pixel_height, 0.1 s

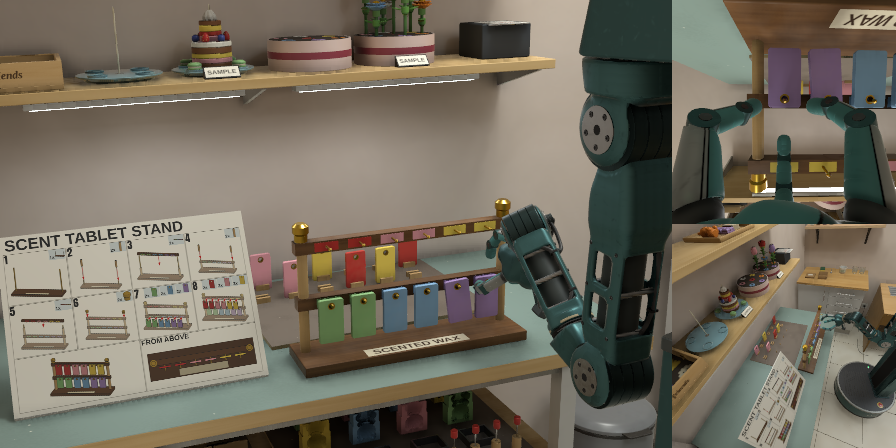R 280 525 1464, -31 47 83, -90 -44 -9, 56, tips 0 -38 152, 34 20 153, -28 16 151. Base. Camera 667, -1 28 96, 100 3 0

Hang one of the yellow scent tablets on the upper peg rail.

R504262167514503505507t500498500i501501500m494504501
